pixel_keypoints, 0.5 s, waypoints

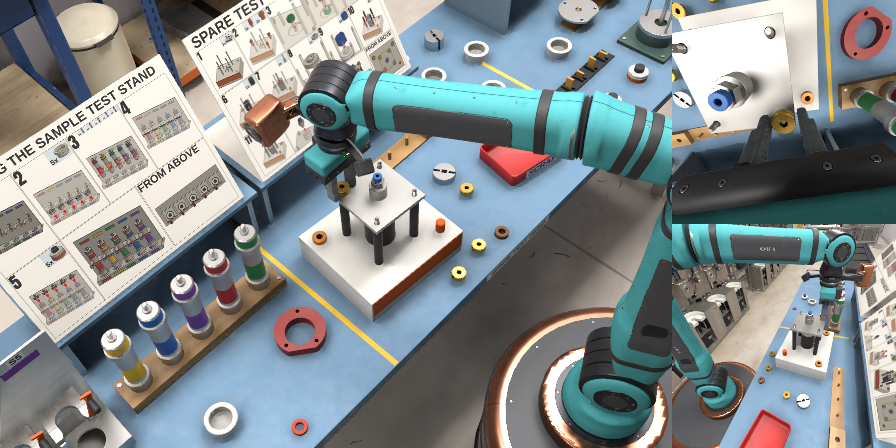R 10 -65 1312, 8 59 80, -69 61 -38, 33. Camera 1216, -7 -59 -80

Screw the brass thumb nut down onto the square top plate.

R501374500498430503512458496
